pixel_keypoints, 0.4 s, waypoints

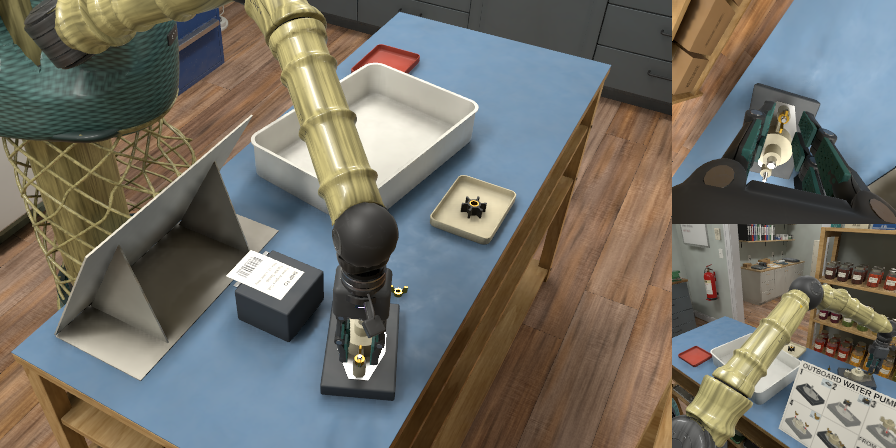R 37 185 1124, -1 74 67, -99 -8 8, 34. Base. Camera 989, 0 -75 -67

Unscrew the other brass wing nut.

R524609510540689509506683510 B500500500
